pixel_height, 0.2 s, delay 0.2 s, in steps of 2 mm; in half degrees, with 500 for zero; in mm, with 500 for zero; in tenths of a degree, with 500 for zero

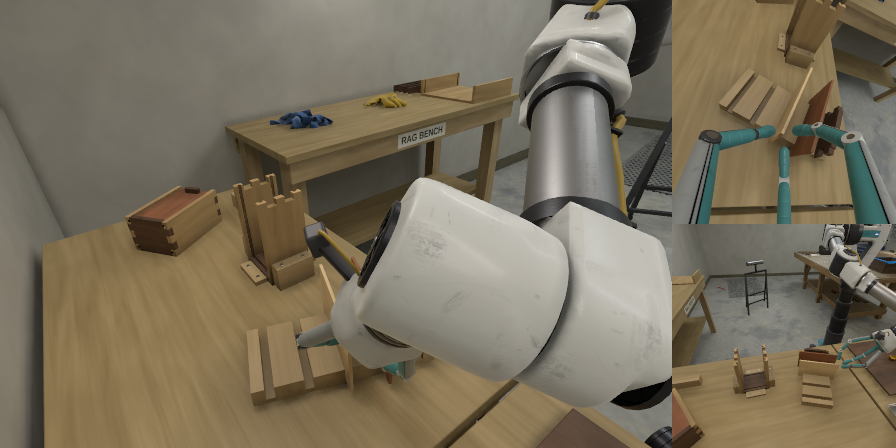R 0 338 332, -16 77 62, 97 0 25, 28, tips 0 -20 199, 17 10 200, -17 10 200. Base. Camera 1266, -3 49 87, 100 6 0

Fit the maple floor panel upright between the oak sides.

R350338456500500500499t500500500i500500499m500500500 B500500500
